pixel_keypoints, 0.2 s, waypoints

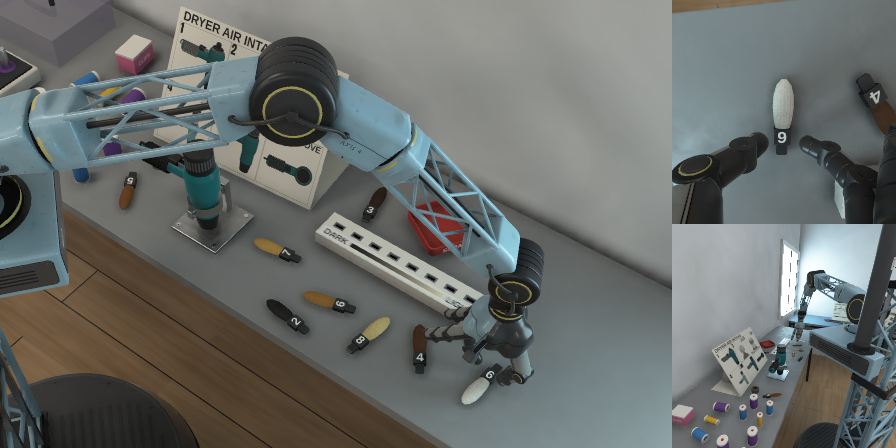R 275 252 1642, -2 64 77, -71 -55 44, 34, tips 0 -30 176, 30 118 163, 0 28 178, -30 119 162. Base. Camera 1456, 1 -65 -76

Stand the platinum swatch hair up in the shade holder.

R662656503664726502640699503t500500500i500506494m500500500r500506494 B500500500
